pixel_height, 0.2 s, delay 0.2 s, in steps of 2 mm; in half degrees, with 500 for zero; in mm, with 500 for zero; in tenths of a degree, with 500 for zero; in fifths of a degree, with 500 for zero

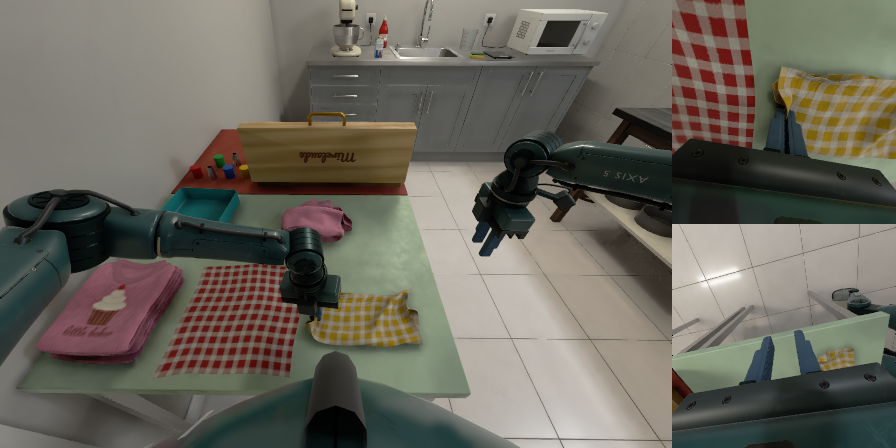R 310 407 373, 0 100 0, -1 0 -100, 28. L -44 534 282, 4 100 -1, 99 -4 -15, 2. Base. Head 0 43. Camera 1349, 0 68 73, 100 0 0

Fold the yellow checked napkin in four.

R481243471 L300309416500497502501 B500500500
